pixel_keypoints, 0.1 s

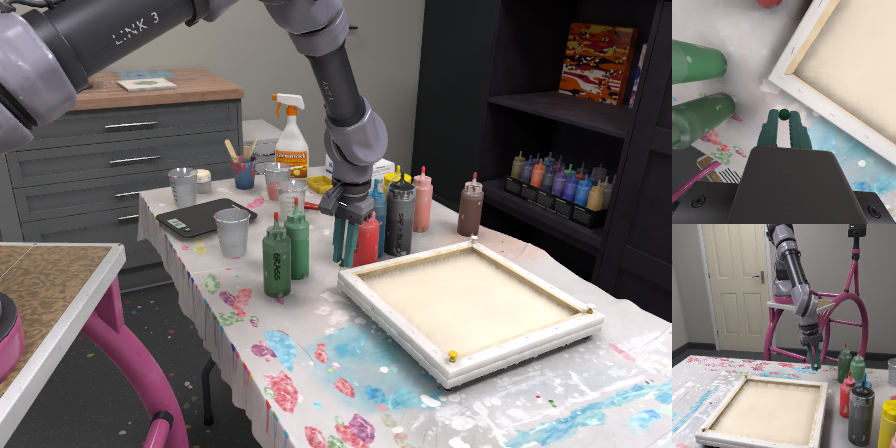R 13 64 1070, -8 85 53, 82 36 -45, 13. Camera 597, 3 -92 -40

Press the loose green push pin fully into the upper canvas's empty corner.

R510468509507539517515544523
